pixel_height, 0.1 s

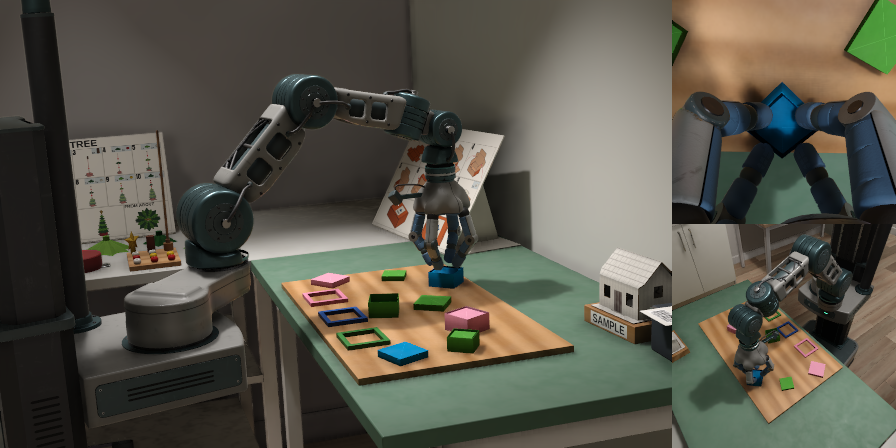R 189 469 1794, 1 100 0, 48 0 87, 35, tips 0 -27 157, 27 0 157, 0 27 157, -27 0 157. Base. Camera 535, -1 21 98, 100 6 0

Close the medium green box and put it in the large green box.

R434254072500492500499t500500500i500500500m500500500r500500500 B500500500
